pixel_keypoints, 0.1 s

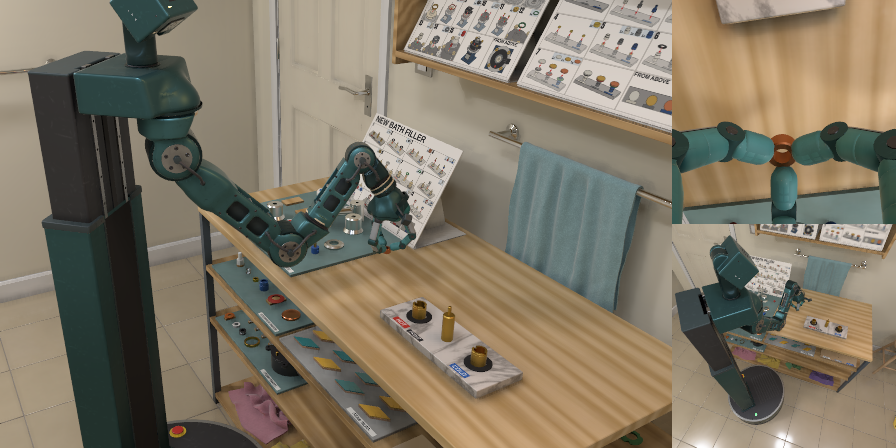R 120 62 1703, -2 90 43, -99 -7 10, 15, tips 0 -17 136, 13 8 136, -14 8 136. Base. Camera 899, 1 -91 -42

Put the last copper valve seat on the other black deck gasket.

R564480474566551474557549474t500504498i493496495m507495494 B500500500
